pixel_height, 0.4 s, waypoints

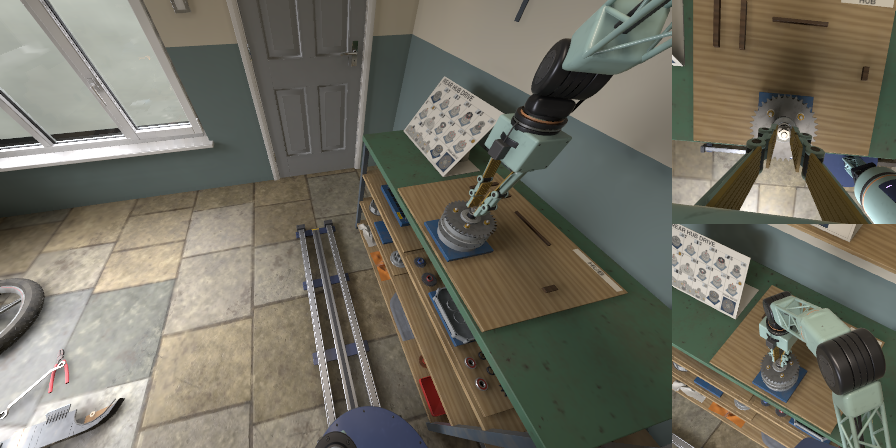R 420 470 462, 0 100 0, 17 0 -98, 26. Camera 647, 0 77 64, 100 0 0

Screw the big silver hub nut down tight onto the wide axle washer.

R478204177499424500500
